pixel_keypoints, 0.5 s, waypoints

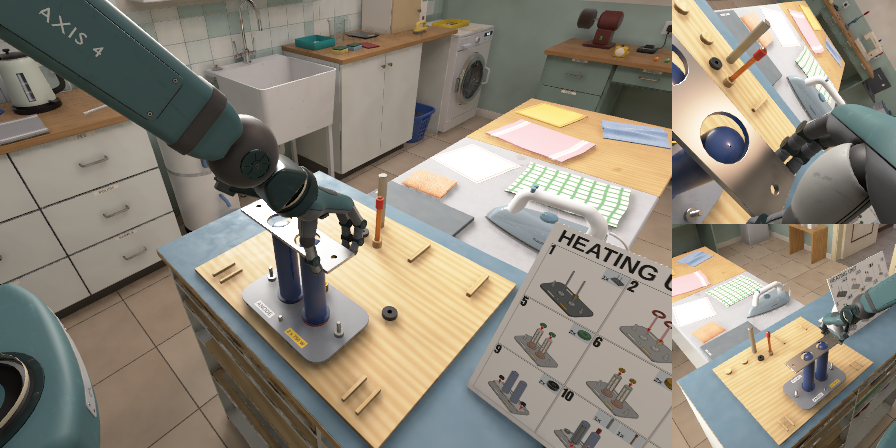R -2 48 571, 13 86 50, 70 -43 56, 52, tips 16 12 125, 24 79 125, 7 79 125. Base. Camera 592, -2 -80 -60

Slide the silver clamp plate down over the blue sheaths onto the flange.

R489447503487567508513540494t501527495i499486498m499485496 B500500500
